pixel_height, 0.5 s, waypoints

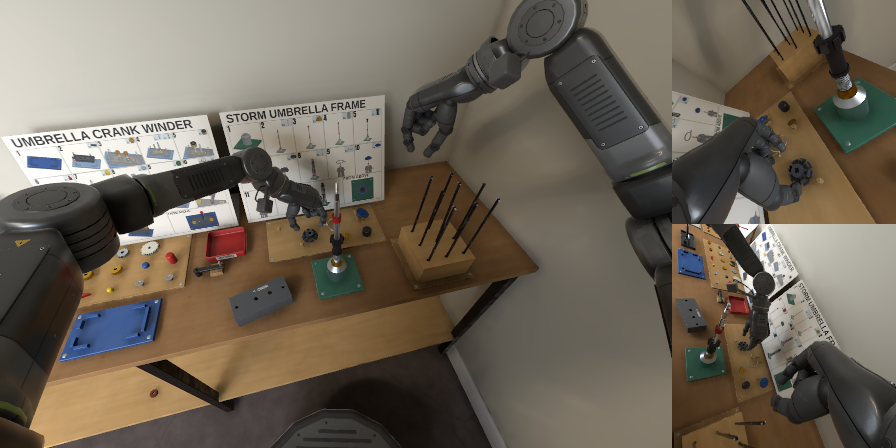R 153 276 435, 0 100 0, -85 0 52, 7, tips 15 31 125, 15 63 126, 6 43 74, -10 40 66, -22 39 60. L -72 533 475, 1 100 -1, -97 1 -23, 31, tips 15 -15 124, 15 -79 126, 6 -43 74, -10 -40 66, -21 -39 59. Base. Head 1 44. Camera 593, 0 74 67, 100 0 0

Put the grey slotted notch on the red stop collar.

R419147317t500500500i500500500m500500500r500500500l500500500 L309231027501533501500t500500500m500500500r500500500l500500500 B500500500 E499500
